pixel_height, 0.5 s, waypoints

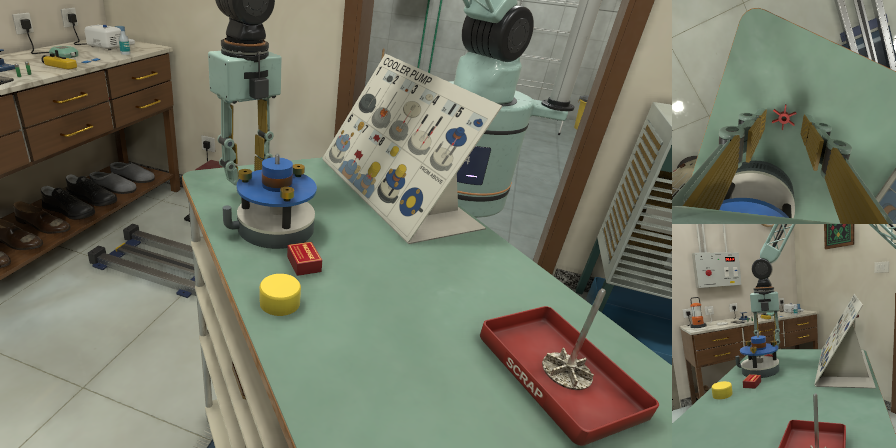R -158 443 968, 0 100 0, 77 0 64, 56. Camera 499, 4 50 86, 100 -8 0

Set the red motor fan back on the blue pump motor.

R246179030500498500500
